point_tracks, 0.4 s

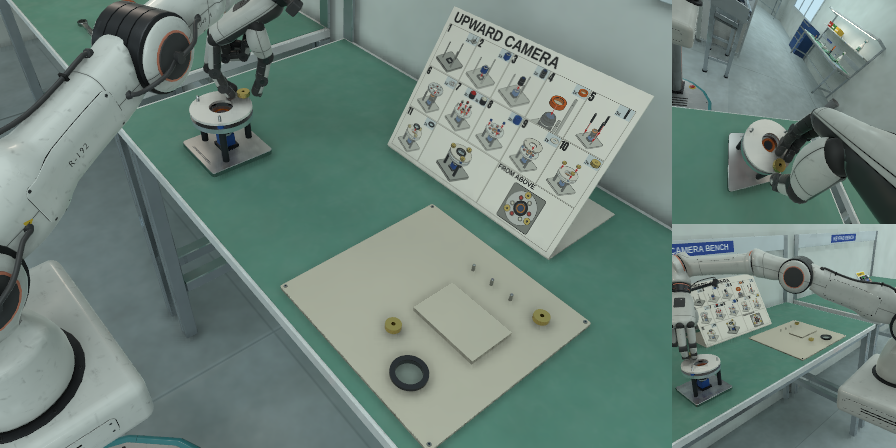R -185 -273 1176, 1 73 69, -100 0 1, 29, tips 21 41 177, 33 92 178, 9 91 178, -14 57 94, -30 56 85. Camera 720, 0 -73 -68
0: (235.1, 29.4, 1.093)
1: (254.7, 86.6, 1.176)
2: (230.2, 86.6, 1.176)
3: (0.021, 0.041, 0.177)
4: (0.033, 0.092, 0.178)
5: (0.009, 0.091, 0.178)
6: (-0.014, 0.057, 0.094)
7: (-0.030, 0.056, 0.085)

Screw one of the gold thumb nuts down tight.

0: (234.5, 29.4, 1.094)
1: (253.2, 87.1, 1.175)
2: (230.3, 87.1, 1.175)
3: (0.021, 0.044, 0.177)
4: (0.033, 0.090, 0.178)
5: (0.009, 0.089, 0.178)
6: (-0.014, 0.057, 0.093)
7: (-0.030, 0.055, 0.085)
